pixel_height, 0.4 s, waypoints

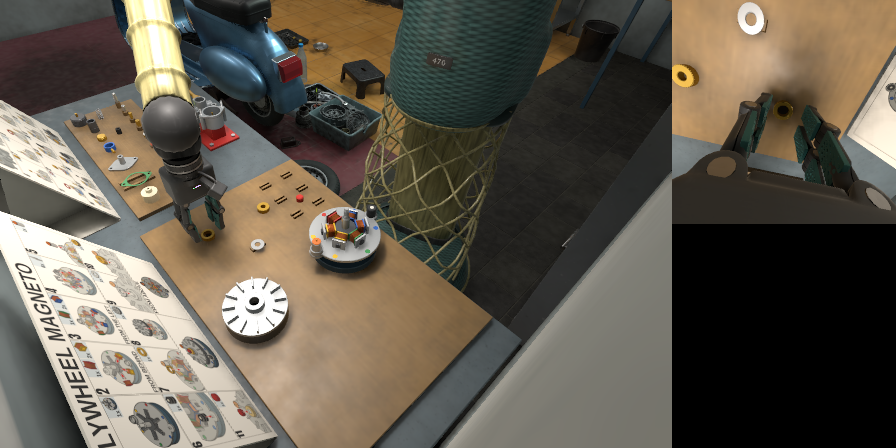R -250 601 544, 0 100 0, -74 0 -67, 42. Base. Camera 655, 2 74 67, 100 -3 0

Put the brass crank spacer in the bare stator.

R205228035500500500500 B500500500
